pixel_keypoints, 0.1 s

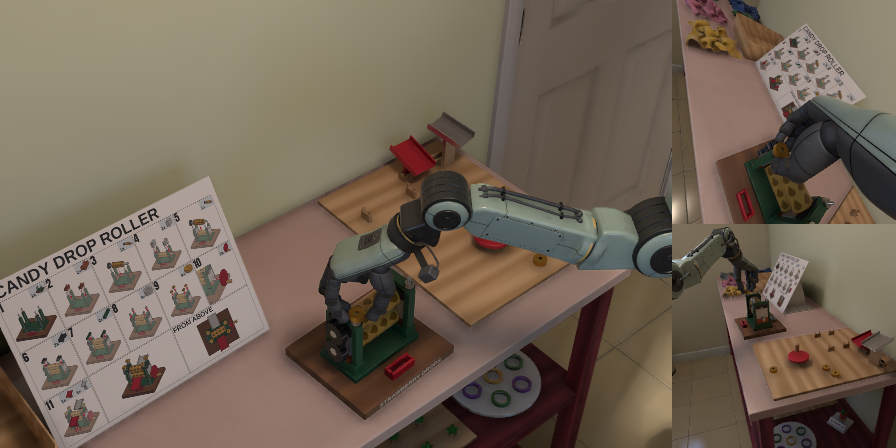R 36 138 1646, 1 75 66, -99 -11 13, 26, tips 20 34 148, 31 79 150, 8 79 149, -14 49 78. Base. Camera 1358, 0 -75 -66

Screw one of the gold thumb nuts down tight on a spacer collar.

R522546501536626503505630497t500500500i500501500m500499501r500500500 B500500500
